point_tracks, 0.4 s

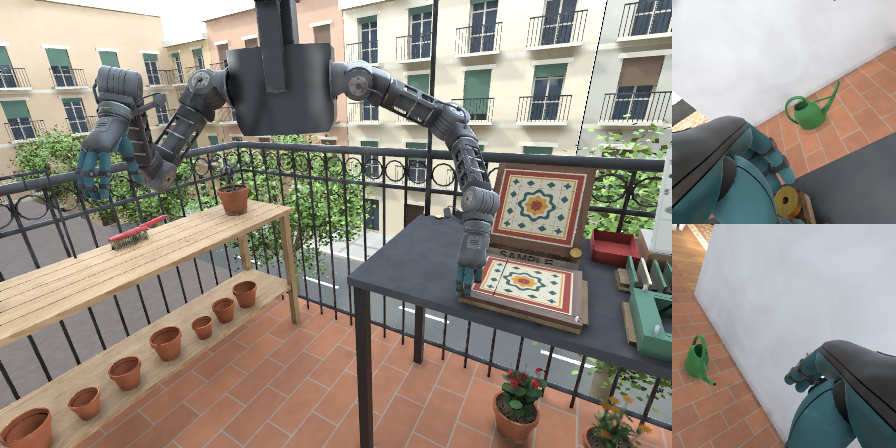R -451 -82 712, 6 93 36, -8 37 -93, 96, tips 15 -12 123, 21 106 124, 4 106 125, -13 107 122. L 335 160 882, 7 93 37, 41 -36 84, 34, tips 15 -23 124, 24 -71 125, 6 -72 125, -10 -41 60. Base. Camera 533, -6 -93 -36
0: (102.8, 124.9, 0.669)
1: (137.5, 177.3, 0.766)
2: (100.3, 191.8, 0.659)
3: (0.015, -0.012, 0.123)
4: (0.021, 0.106, 0.124)
5: (0.004, 0.106, 0.125)
6: (-0.013, 0.107, 0.122)
10: (467.4, 242.9, 0.837)
11: (464.7, 279.4, 0.905)
12: (462.8, 290.1, 0.860)
13: (0.015, -0.023, 0.124)
14: (0.024, -0.071, 0.125)
15: (0.006, -0.072, 0.125)
16: (-0.010, -0.041, 0.060)
base: (0.000, 0.000, 0.000)

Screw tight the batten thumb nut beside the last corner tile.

0: (102.7, 124.8, 0.669)
1: (137.3, 177.3, 0.766)
2: (100.1, 191.8, 0.659)
10: (466.5, 242.8, 0.837)
11: (459.1, 279.3, 0.906)
12: (466.7, 290.5, 0.856)
13: (0.015, -0.022, 0.124)
15: (0.006, -0.071, 0.125)
16: (-0.010, -0.040, 0.065)
